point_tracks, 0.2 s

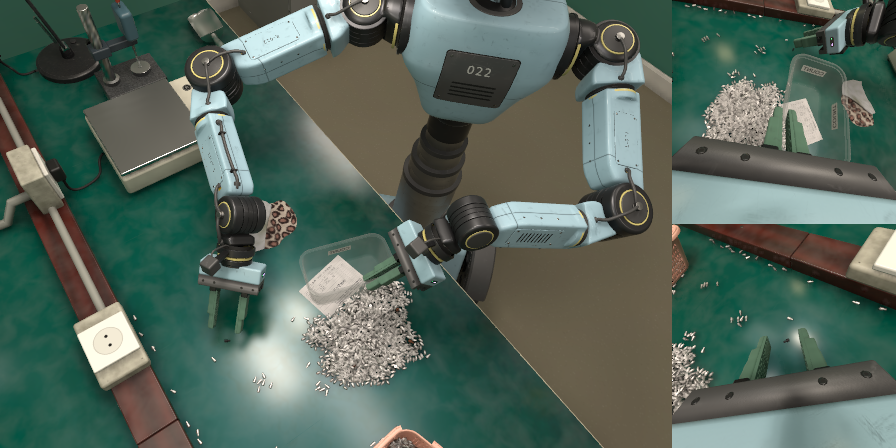R -205 185 940, -17 97 20, -98 -18 5, 40. L 66 103 913, -75 50 43, -32 -84 43, 7. Camera 957, 6 -53 -85
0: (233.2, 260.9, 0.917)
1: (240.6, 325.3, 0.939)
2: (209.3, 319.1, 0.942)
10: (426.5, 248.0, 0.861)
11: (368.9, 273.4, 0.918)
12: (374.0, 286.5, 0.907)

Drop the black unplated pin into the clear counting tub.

0: (234.1, 266.8, 0.925)
1: (241.8, 330.4, 0.947)
2: (210.7, 324.6, 0.950)
10: (426.5, 247.9, 0.861)
11: (369.5, 274.9, 0.917)
12: (373.4, 284.8, 0.908)
